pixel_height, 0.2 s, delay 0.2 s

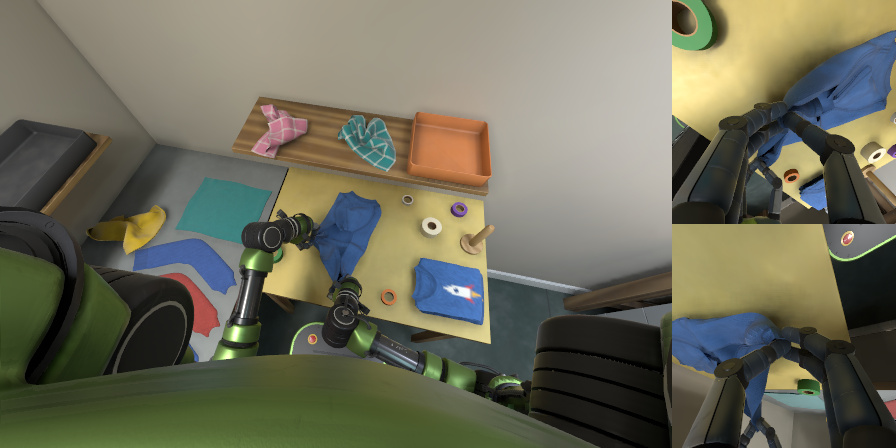R 8 827 200, -20 91 37, -61 19 -77, 0, tips 0 -1 141, 12 6 145, -12 4 143. L -83 752 333, 18 97 16, 72 -25 65, 0, tips 0 8 146, 12 -5 147, -12 -6 147. Base. Camera 876, 0 89 46, 100 0 0

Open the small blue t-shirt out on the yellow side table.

R337285050t500512494i500487494m500491495 L304248112500496500500t500476486i500521490m500519490
